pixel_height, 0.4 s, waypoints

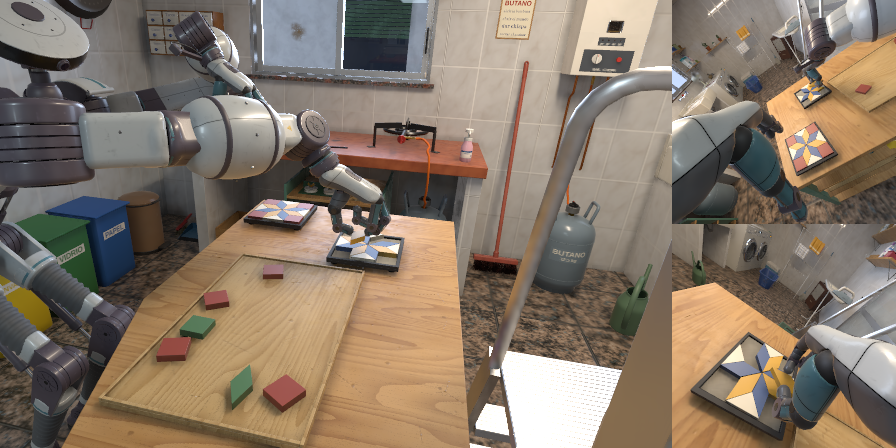R 66 384 857, 4 100 -1, 98 -4 -20, 11, tips 25 35 134, 27 78 135, 9 55 79. L -256 201 1145, 0 100 0, -97 0 22, 119, tips 22 14 152, 30 -130 154, 6 -130 154. Camera 445, 1 38 92, 100 -4 0

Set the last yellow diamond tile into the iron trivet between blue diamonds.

R375230048499511499489t501507497i502492496m500500500 L237125244500500500500
